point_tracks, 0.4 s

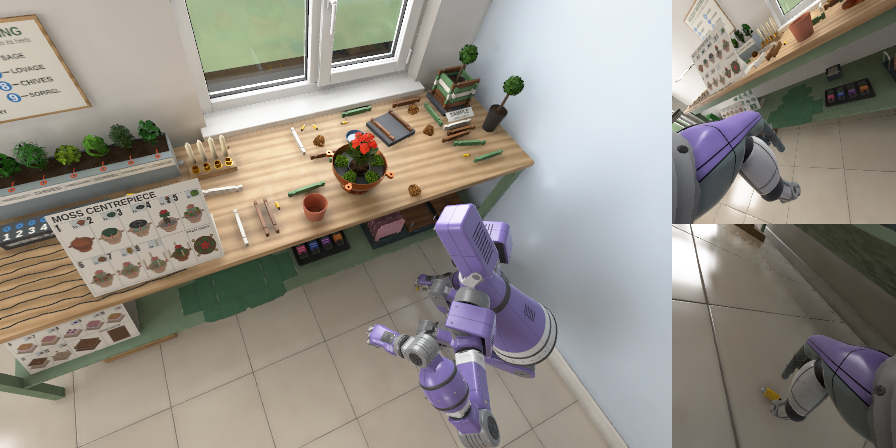R 500 377 2067, -9 53 85, -90 -41 16, 21, tips 15 22 124, 15 73 126, 6 43 74, -10 40 66. L 140 386 1141, -10 53 84, 83 51 -23, 33, tips 15 -14 124, 15 -80 125, 7 -44 74, -10 -40 66. Base. Camera 1947, 9 -53 -84
0: (425.2, 278.4, 1.966)
1: (422.1, 287.8, 2.064)
2: (415.6, 284.7, 2.070)
3: (0.015, 0.022, 0.124)
4: (0.015, 0.073, 0.126)
5: (0.006, 0.043, 0.074)
6: (-0.010, 0.040, 0.066)
10: (385.6, 330.2, 1.040)
11: (384.5, 345.0, 1.135)
12: (370.8, 335.5, 1.147)
13: (0.015, -0.014, 0.124)
14: (0.015, -0.080, 0.125)
15: (0.007, -0.044, 0.074)
16: (-0.010, -0.040, 0.066)
base: (0.000, 0.000, 0.000)

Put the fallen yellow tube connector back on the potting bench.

0: (424.8, 278.9, 1.972)
1: (421.5, 288.1, 2.070)
2: (415.7, 285.3, 2.076)
3: (0.015, 0.025, 0.125)
4: (0.015, 0.069, 0.125)
5: (0.006, 0.044, 0.074)
10: (385.5, 330.2, 1.041)
11: (384.5, 345.0, 1.135)
12: (370.8, 335.4, 1.148)
16: (-0.010, -0.040, 0.065)
